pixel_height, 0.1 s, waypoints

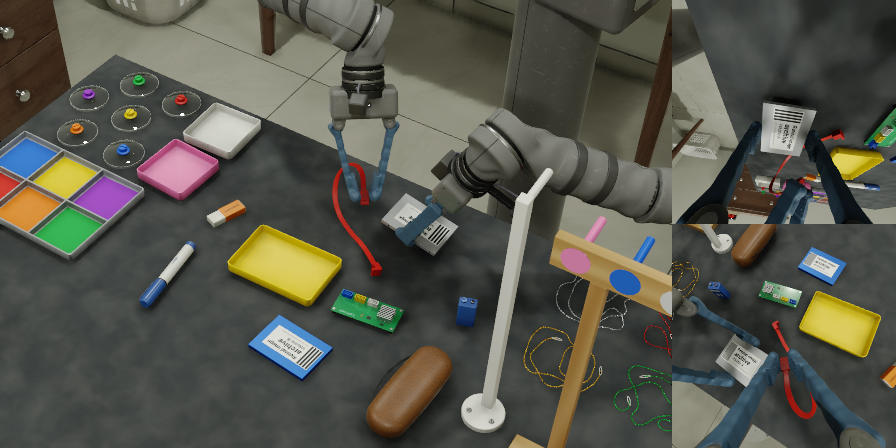R 49 1134 1192, 3 89 -45, -100 -1 -7, 12. L 139 1179 1178, -37 88 30, -59 3 -81, 68. Camera 1229, 0 71 70, 100 0 0

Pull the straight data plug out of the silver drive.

R343209086499532500488 L421226031489483486490
